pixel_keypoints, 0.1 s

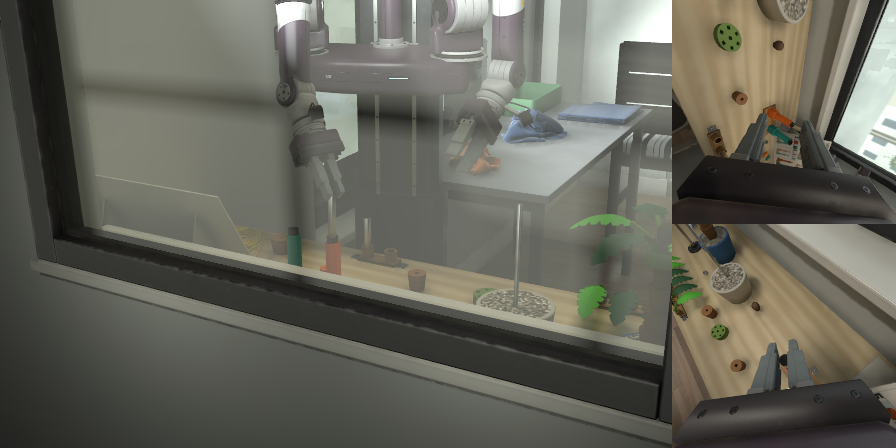R -6 -64 1705, 34 89 -29, -88 19 -43, 15. L 251 -131 1773, -49 83 -28, -48 -52 -71, 46. Base. Camera 766, -3 -94 -34

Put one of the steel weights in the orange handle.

R476372500503450500490454501 L647333500615388500628416500
